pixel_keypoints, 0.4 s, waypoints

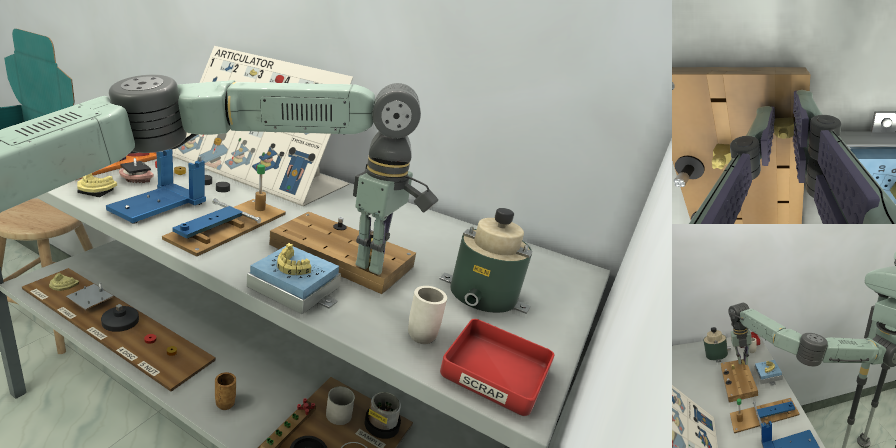R 63 55 852, -10 90 43, -55 31 -77, 14. Base. Camera 461, 10 -89 -43

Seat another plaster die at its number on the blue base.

R542405468535507469530517471 B500500500
